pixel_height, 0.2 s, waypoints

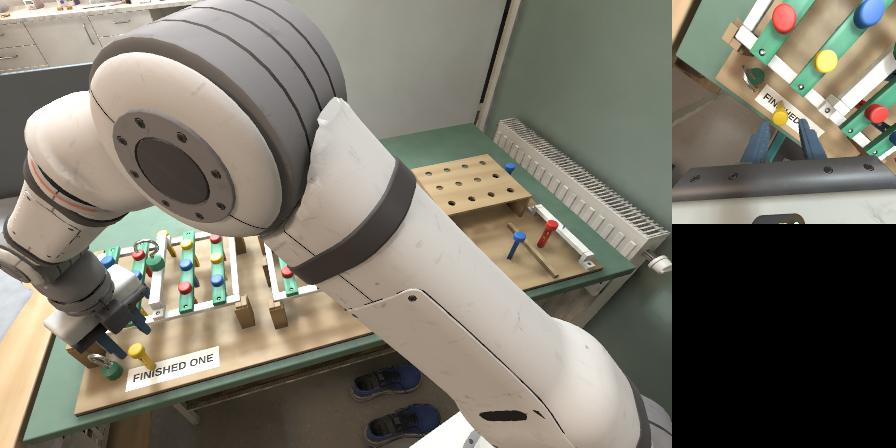R -347 512 267, 1 100 0, 49 0 87, 36. Base. Camera 632, -2 70 71, 100 3 0

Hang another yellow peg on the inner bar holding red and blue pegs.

R126340117500496501500 B500500500
